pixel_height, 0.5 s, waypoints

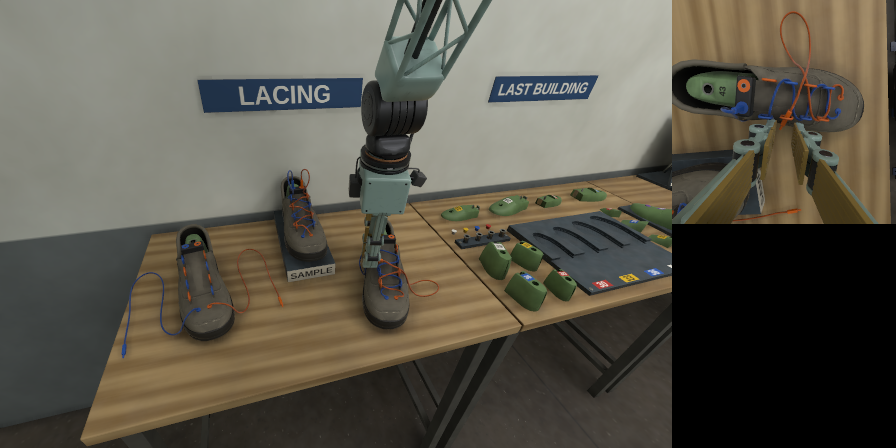R 95 458 549, 0 99 10, 2 10 -99, 24. Camera 585, 2 56 83, 100 -3 0

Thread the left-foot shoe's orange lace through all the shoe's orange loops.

R369253125500500500476
